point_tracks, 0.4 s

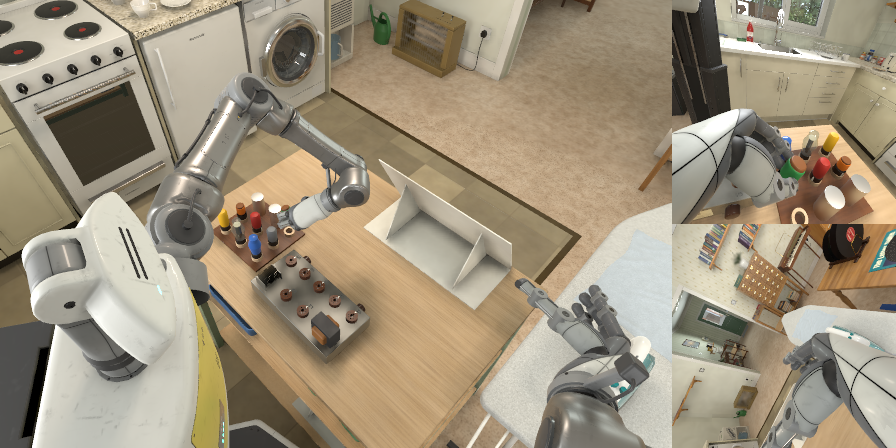R 299 89 599, -17 -68 71, 89 21 41, 104, tips 9 -10 133, 25 112 135, 7 113 135, -11 113 131. L -132 -28 1265, -45 7 89, 72 -57 40, 20, tips 15 -30 134, 26 -67 135, 7 -66 135, -11 -47 60. Camera 1116, 1 -64 -76
0: (616.1, 373.8, 0.513)
1: (527.6, 283.0, 0.574)
2: (591.9, 296.9, 0.624)
3: (0.009, -0.010, 0.133)
4: (0.025, 0.112, 0.135)
5: (0.007, 0.113, 0.135)
6: (-0.011, 0.113, 0.131)
10: (304.3, 208.7, 1.158)
11: (293.2, 208.9, 1.273)
12: (282.2, 216.9, 1.257)
13: (0.015, -0.030, 0.134)
14: (0.026, -0.067, 0.135)
15: (0.007, -0.066, 0.135)
16: (-0.011, -0.047, 0.060)

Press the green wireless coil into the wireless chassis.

0: (616.3, 374.1, 0.513)
1: (527.8, 283.2, 0.573)
2: (592.0, 297.1, 0.624)
10: (309.1, 213.2, 1.202)
11: (290.6, 204.3, 1.304)
12: (283.6, 208.8, 1.293)
13: (0.016, -0.047, 0.129)
14: (0.025, -0.059, 0.132)
15: (0.006, -0.059, 0.132)
